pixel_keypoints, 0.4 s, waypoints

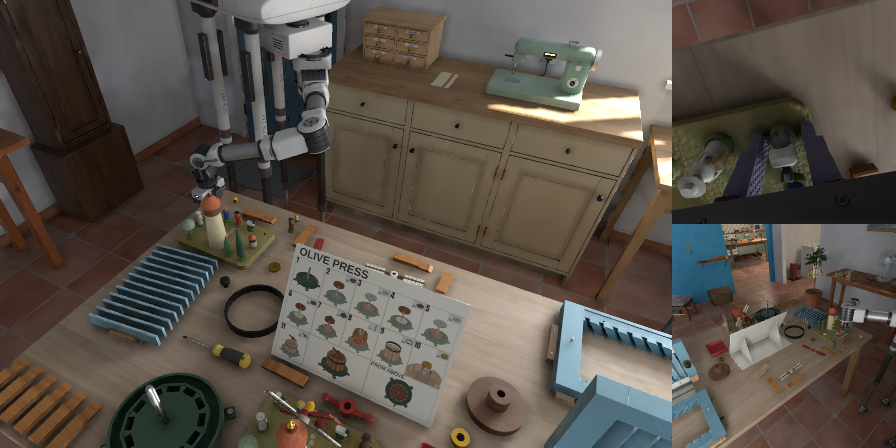R -421 -39 1493, -3 76 65, 45 -57 69, 33. Base. Camera 972, 2 -77 -64

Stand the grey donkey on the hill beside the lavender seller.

R371432492372481495380470490 B500500500
